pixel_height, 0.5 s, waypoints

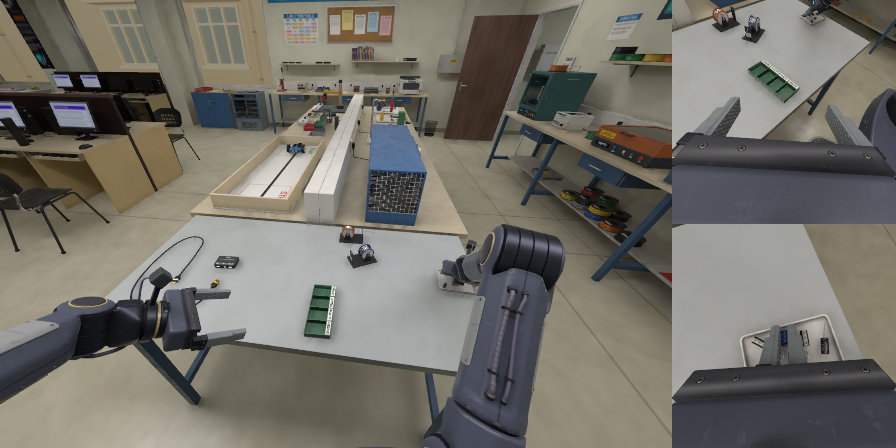R 438 663 614, 25 74 62, 93 0 -37, 8. L -228 458 308, 71 53 46, 56 -3 -83, 110. Base. Camera 683, 0 58 81, 100 0 0

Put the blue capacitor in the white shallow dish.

R453272020500500500515 L230312226500500500500
